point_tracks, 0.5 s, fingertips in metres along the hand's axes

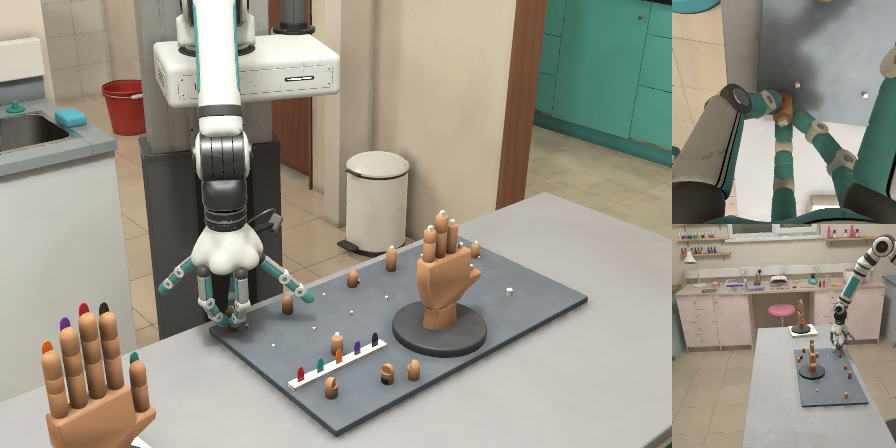R -159 134 1214, -1 91 42, -10 42 -90, 15, tips 0 -17 147, 113 -36 129, 9 12 147, -8 11 148, -112 -36 129. Base. Camera 685, 1 -90 -43
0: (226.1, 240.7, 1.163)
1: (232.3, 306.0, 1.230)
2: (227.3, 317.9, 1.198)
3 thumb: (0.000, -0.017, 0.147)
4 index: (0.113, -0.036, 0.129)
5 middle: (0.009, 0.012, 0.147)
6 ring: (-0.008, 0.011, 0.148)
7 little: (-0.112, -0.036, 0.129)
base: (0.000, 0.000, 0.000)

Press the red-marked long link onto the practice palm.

0: (226.2, 235.9, 1.160)
1: (232.0, 302.6, 1.224)
2: (227.8, 312.5, 1.198)
3 thumb: (0.000, 0.013, 0.127)
4 index: (0.102, -0.033, 0.138)
5 middle: (-0.007, -0.011, 0.128)
6 ring: (0.007, -0.009, 0.129)
7 little: (-0.102, -0.033, 0.138)
